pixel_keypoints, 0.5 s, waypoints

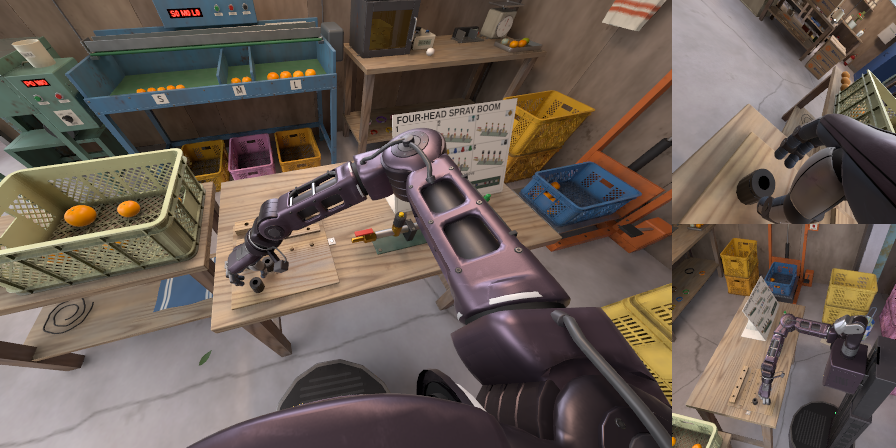R -204 130 544, 1 62 79, -97 21 -15, 38, tips 12 14 105, 20 65 106, 5 65 105, -8 34 56, -18 33 50. Base. Head -9 52. Camera 568, 0 -61 -79

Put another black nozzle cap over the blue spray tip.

R400544511431577511403586508t500500500i500500500m501500500r500500500l499500499 B500500500
